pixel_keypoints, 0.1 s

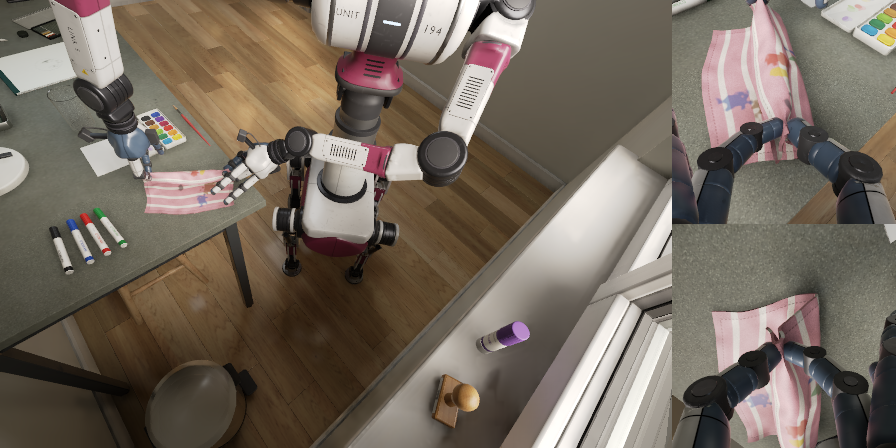R -477 -131 787, -15 54 82, -20 -83 52, 0, tips 0 -10 145, 23 84 143, 0 6 148, -23 77 145. L -288 -143 834, -90 23 37, 2 -83 56, 0, tips 0 10 146, 23 -89 140, 0 -6 147, -23 -88 141. Camera 718, 15 -55 -83

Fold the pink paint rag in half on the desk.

R294379502312439499313426504t500524486i500504497m500464475r500500500 L430410502t500474486i500500500m500535477r500498499
